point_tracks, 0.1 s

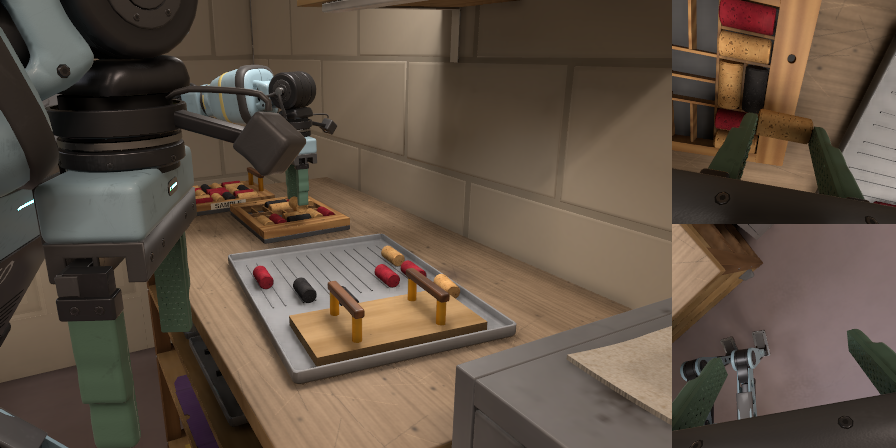R -112 81 338, 2 95 30, 3 30 -95, 110. L -78 -56 1132, 3 96 29, 41 25 -87, 48. Base. Camera 369, -2 -95 -30
0: (124.0, 161.7, 0.303)
1: (176.1, 310.1, 0.400)
2: (111.6, 427.8, 0.276)
10: (293.8, 135.4, 1.098)
11: (302.7, 198.7, 1.102)
12: (290.8, 191.6, 1.162)
base: (0.000, 0.000, 0.000)

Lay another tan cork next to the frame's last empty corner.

0: (124.4, 161.0, 0.303)
1: (176.3, 309.6, 0.401)
2: (112.0, 426.7, 0.277)
10: (280.9, 132.8, 1.137)
11: (289.1, 193.7, 1.145)
12: (278.4, 187.2, 1.201)
